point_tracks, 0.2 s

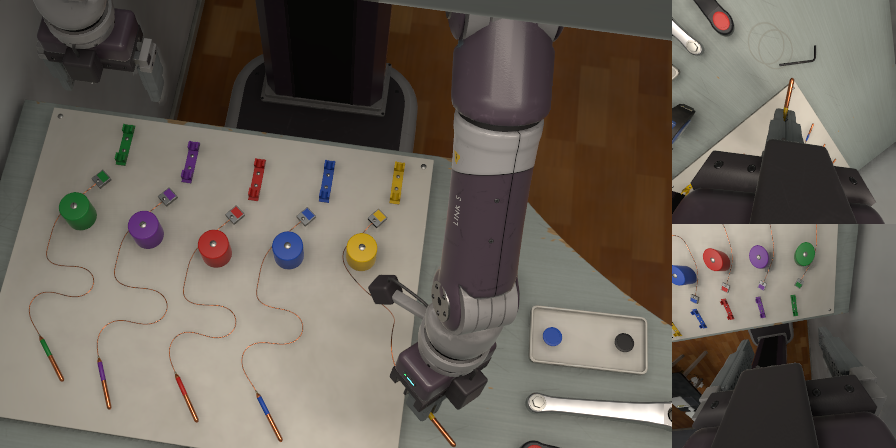R -262 -168 1035, 0 34 94, -99 -13 4, 94. L 97 196 970, -13 59 79, -79 42 -44, 5. Base. Camera 1117, 0 -34 -94
0: (84.1, 23.4, 0.922)
1: (158.8, 86.2, 1.033)
2: (63.6, 73.8, 1.038)
10: (447.9, 348.7, 0.875)
11: (414.5, 406.9, 0.965)
12: (431.3, 395.6, 0.975)
base: (0.000, 0.000, 0.000)

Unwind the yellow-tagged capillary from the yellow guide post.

0: (83.9, 23.3, 0.923)
1: (158.7, 86.0, 1.033)
2: (63.5, 73.7, 1.038)
10: (387.1, 357.8, 0.874)
11: (355.0, 414.2, 0.963)
12: (370.9, 407.7, 0.971)
